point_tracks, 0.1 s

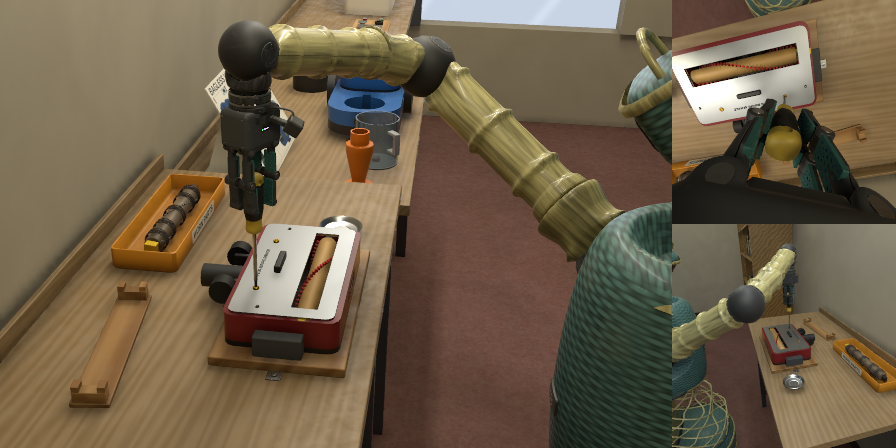R -130 -44 1306, -1 90 44, -59 35 -73, 31. Camera 744, 2 -90 -44
0: (249.8, 122.3, 1.253)
1: (262.7, 189.7, 1.325)
2: (241.3, 200.1, 1.288)

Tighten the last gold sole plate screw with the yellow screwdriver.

0: (250.5, 124.7, 1.254)
1: (264.9, 194.5, 1.316)
2: (240.5, 199.2, 1.298)
